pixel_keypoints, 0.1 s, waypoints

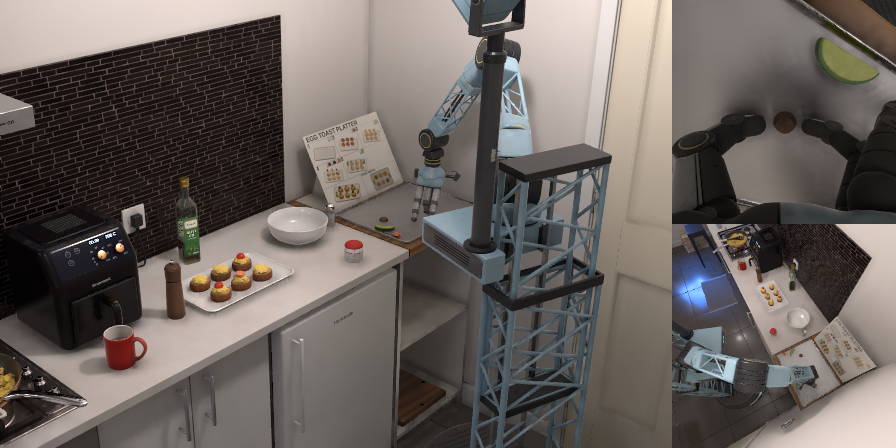R 350 -55 3327, 0 91 42, -33 40 -86, 44, tips 0 -35 158, 30 124 157, 0 32 160, -30 125 157. Camera 1354, 0 -91 -42

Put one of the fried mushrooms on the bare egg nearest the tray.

R594431500595472498591480501t500505500i500500500m500496500r500501500
